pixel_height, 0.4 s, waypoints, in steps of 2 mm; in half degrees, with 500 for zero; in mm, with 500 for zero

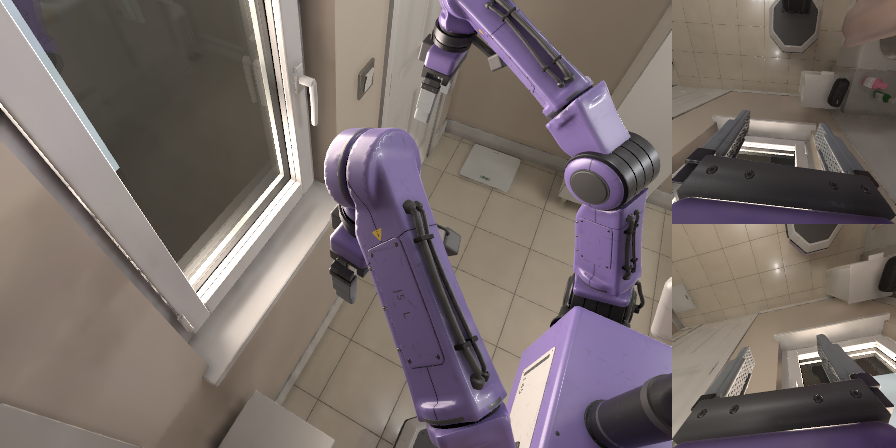R 181 512 646, -6 100 4, -51 0 -86, 88. L 37 501 280, 2 100 6, -59 6 -80, 91. Camera 1901, -1 82 57, 100 1 0

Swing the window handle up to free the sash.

R389109655527525543493 L351266680533557500495
